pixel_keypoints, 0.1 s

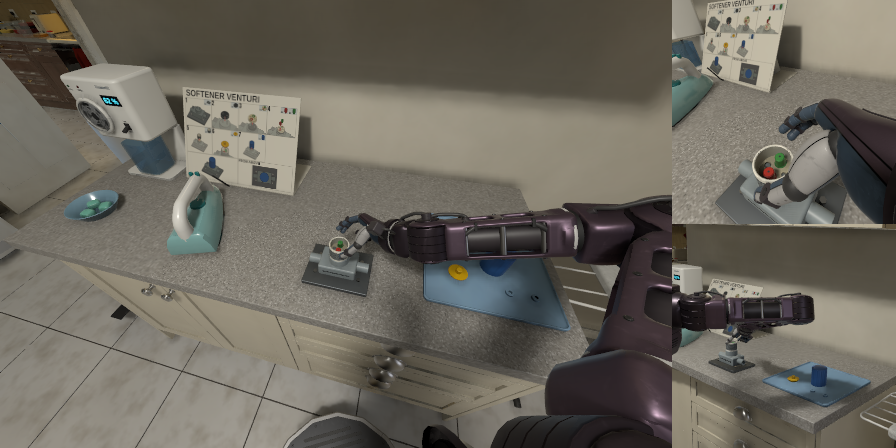R 15 37 539, -70 50 51, -1 -72 69, 62, tips 13 2 104, 20 76 105, 6 76 105, -9 34 55, -19 33 49. Base. Camera 528, 0 -69 -72

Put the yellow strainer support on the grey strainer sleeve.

R556470468511539465510492477t500500500i500501500m500501500r500500500l500500500 B500500500
